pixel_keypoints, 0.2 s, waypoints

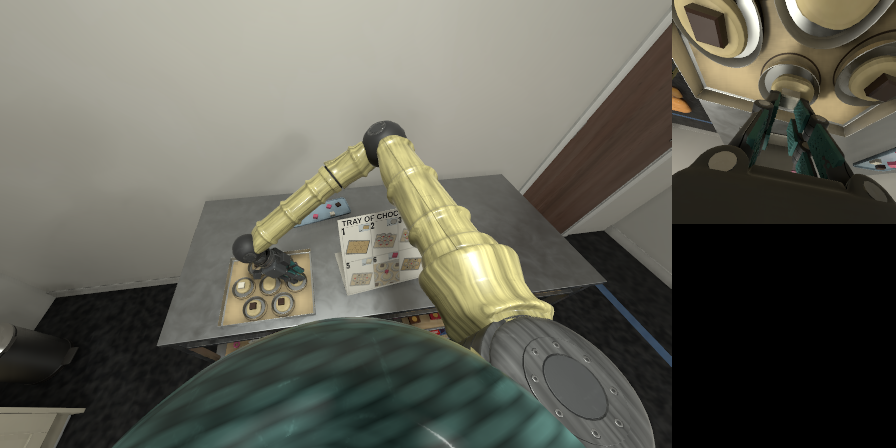R -146 189 827, 49 50 71, -14 -76 63, 21. Base. Head -20 50. Camera 1623, 0 -64 -77

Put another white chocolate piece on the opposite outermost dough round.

R438556500460587490459563510 B500500500 E501500
